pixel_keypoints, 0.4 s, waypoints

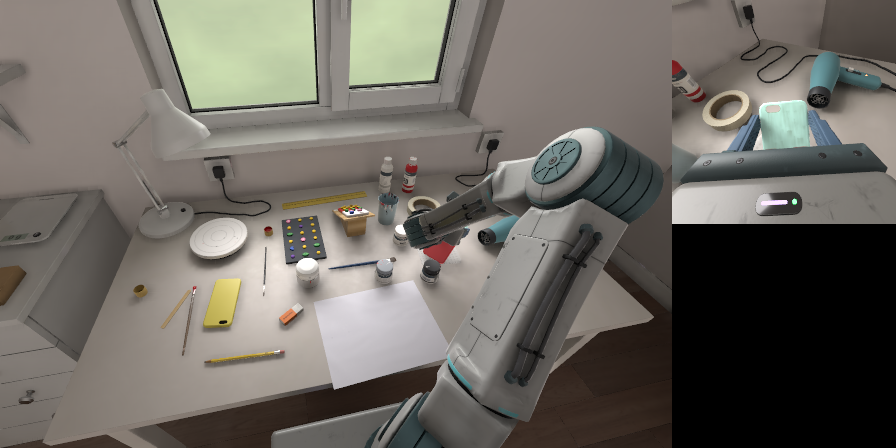R 333 3 852, 62 -6 78, 71 48 -52, 69. Base. Head -11 42. Camera 1421, 0 -74 -67

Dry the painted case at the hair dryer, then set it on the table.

R600504499604491494629513496 B500500500
